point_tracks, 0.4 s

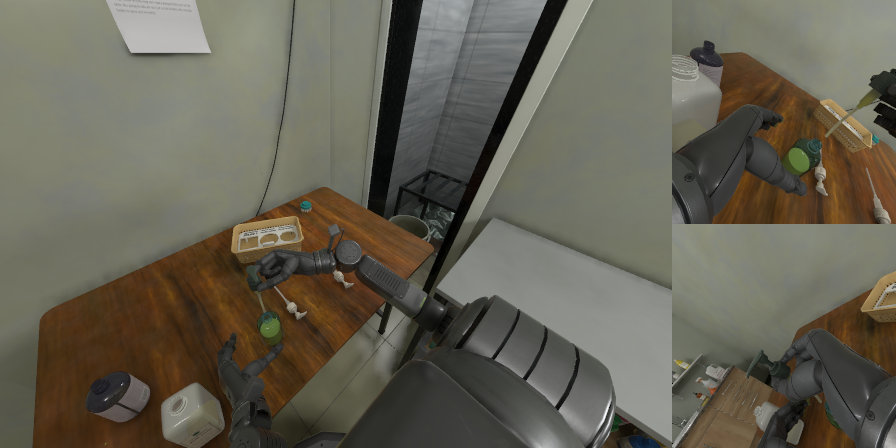R -176 130 503, -64 52 -57, -77 -41 49, 11, tips 16 29 124, 16 66 125, 6 45 63, -10 43 55, -22 42 50. L -193 288 539, 14 -23 96, 99 11 -12, 96, tips 15 12 123, 21 -106 124, 4 -106 126, -12 -107 122, -28 -104 102. Base. Head -42 38. Camera 675, 1 -78 -63
0: (296.0, 249.7, 0.572)
1: (260.8, 284.7, 0.495)
2: (252.5, 277.2, 0.510)
3: (0.016, 0.029, 0.124)
4: (0.016, 0.066, 0.125)
5: (0.006, 0.045, 0.063)
6: (-0.010, 0.043, 0.055)
7: (-0.022, 0.042, 0.050)
10: (223.4, 390.0, 0.423)
11: (277.6, 347.1, 0.532)
12: (232.1, 338.5, 0.546)
13: (0.015, 0.012, 0.123)
14: (0.021, -0.106, 0.124)
15: (0.004, -0.106, 0.126)
16: (-0.012, -0.107, 0.122)
17: (-0.028, -0.104, 0.102)
base: (0.000, 0.000, 0.000)
head: (-0.732, 0.664)

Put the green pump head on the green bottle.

0: (295.9, 249.7, 0.572)
1: (259.2, 283.3, 0.498)
2: (253.8, 278.5, 0.508)
3: (0.017, 0.049, 0.117)
4: (0.019, 0.047, 0.118)
6: (-0.010, 0.044, 0.055)
10: (237.1, 369.7, 0.467)
11: (283.1, 333.4, 0.576)
12: (243.6, 326.1, 0.589)
13: (0.015, 0.004, 0.125)
14: (0.021, -0.098, 0.125)
15: (0.004, -0.099, 0.125)
16: (-0.012, -0.100, 0.122)
17: (-0.027, -0.098, 0.105)
